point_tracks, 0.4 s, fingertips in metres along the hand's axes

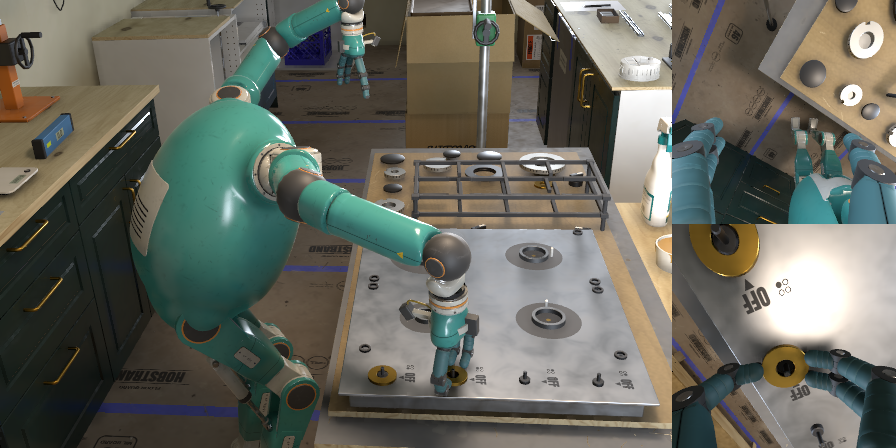R 190 250 1263, 11 86 50, 44 -49 75, 39, tips 0 -28 129, 12 28 130, -12 28 130. L 51 -384 2154, 5 89 46, 41 40 -82, 126, tips 0 75 145, 12 -74 147, -12 -74 147. Base. Camera 868, -5 -89 -45
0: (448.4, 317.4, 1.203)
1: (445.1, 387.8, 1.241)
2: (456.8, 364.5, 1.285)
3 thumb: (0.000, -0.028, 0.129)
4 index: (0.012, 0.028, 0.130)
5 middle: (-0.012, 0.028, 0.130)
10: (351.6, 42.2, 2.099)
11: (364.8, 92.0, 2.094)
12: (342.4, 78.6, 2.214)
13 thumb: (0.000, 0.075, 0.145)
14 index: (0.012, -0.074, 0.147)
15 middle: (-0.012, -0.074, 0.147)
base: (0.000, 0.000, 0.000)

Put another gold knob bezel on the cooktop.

0: (448.1, 319.6, 1.206)
1: (446.2, 387.0, 1.249)
2: (455.0, 369.4, 1.283)
3 thumb: (0.000, -0.026, 0.129)
4 index: (0.012, 0.025, 0.130)
5 middle: (-0.012, 0.026, 0.130)
